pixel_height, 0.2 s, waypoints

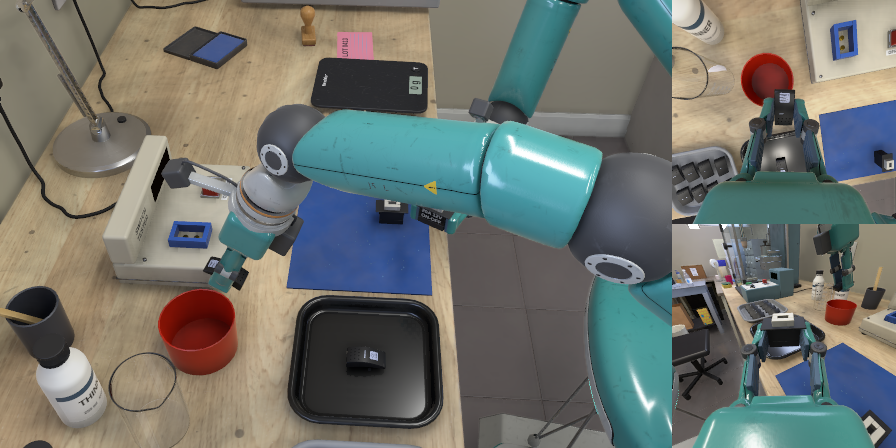R 131 596 601, -53 0 -84, -84 0 53, 38. L -129 583 496, -39 91 13, 29 -1 96, 24. Camera 721, 0 72 70, 100 0 0

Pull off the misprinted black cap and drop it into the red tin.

R435212126500499500491 L194307083500499502477
